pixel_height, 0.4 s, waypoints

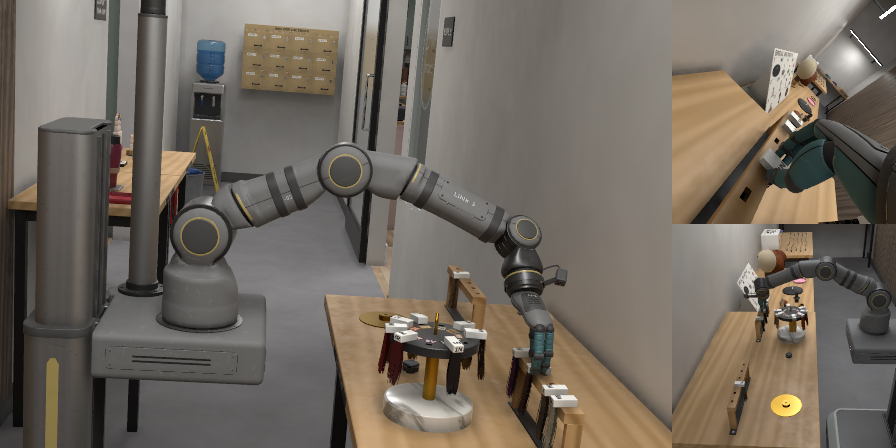R 361 472 1366, 6 100 -6, 7 -6 -100, 13, tips 13 26 104, 18 52 105, 3 51 105. Base. Camera 594, 2 19 98, 100 -8 0

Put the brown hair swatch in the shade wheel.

R538345157501470500487t501514496i499489496m500494497 B500500500
